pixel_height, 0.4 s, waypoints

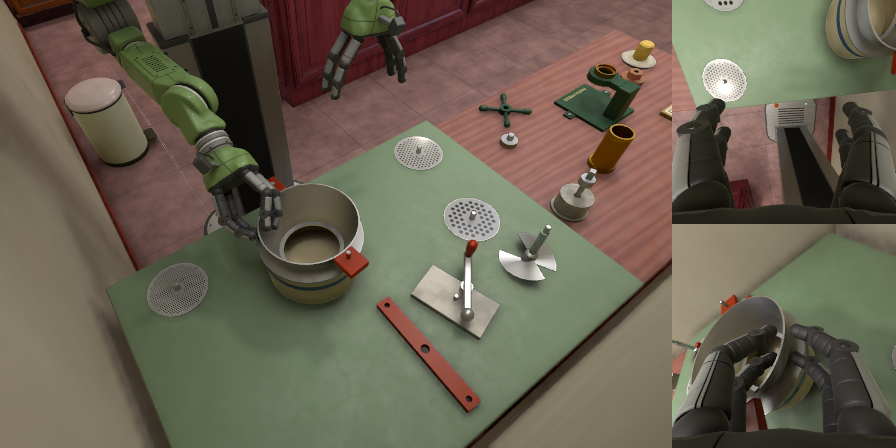R -143 572 429, 49 49 -72, -85 45 -27, 13, tips 18 -15 147, 18 14 146, -18 14 146, -18 -15 146. L 43 472 702, -4 99 -15, -87 -11 -48, 126, tips 18 74 147, 18 -74 147, -18 -74 147, -18 74 147. Base. Camera 707, -2 80 60, 100 3 0

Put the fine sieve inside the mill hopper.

R244210186500500500501t500500500i500501500m500502500r500500500 L364079235 B500500500
